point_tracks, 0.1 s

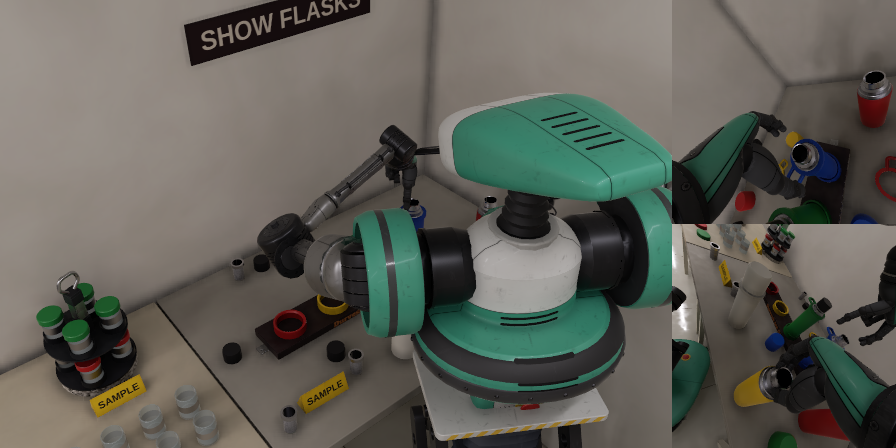R 350 71 1451, 3 80 59, -98 -9 17, 27, tips 14 25 124, 24 66 126, 6 70 125, -10 40 62, -21 39 55. L 172 -74 1565, 6 80 59, -14 59 -79, 85, tips 15 4 125, 24 -97 125, 6 -97 125, -10 -41 66, -21 -39 60. Base. Camera 1116, -3 -80 -60
0: (498.6, 211.0, 1.380)
1: (502.9, 256.0, 1.447)
2: (481.1, 253.8, 1.455)
3: (0.014, 0.025, 0.124)
4: (0.024, 0.066, 0.126)
5: (0.006, 0.070, 0.125)
6: (-0.010, 0.040, 0.062)
7: (-0.021, 0.039, 0.055)
10: (406.9, 148.5, 1.494)
11: (405.5, 204.5, 1.523)
12: (407.8, 180.2, 1.607)
13: (0.015, 0.004, 0.125)
14: (0.024, -0.097, 0.125)
15: (0.006, -0.097, 0.125)
16: (-0.010, -0.041, 0.066)
17: (-0.021, -0.039, 0.060)
base: (0.000, 0.000, 0.000)

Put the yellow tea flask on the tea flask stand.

0: (498.5, 211.0, 1.380)
1: (499.6, 255.7, 1.448)
2: (484.4, 254.2, 1.454)
3: (0.018, 0.053, 0.115)
4: (0.022, 0.051, 0.121)
5: (0.006, 0.055, 0.120)
6: (-0.010, 0.040, 0.059)
7: (-0.021, 0.039, 0.054)
10: (393.6, 144.7, 1.486)
11: (395.0, 199.1, 1.521)
12: (393.1, 178.5, 1.593)
13: (0.015, -0.006, 0.125)
14: (0.024, -0.087, 0.125)
15: (0.006, -0.086, 0.125)
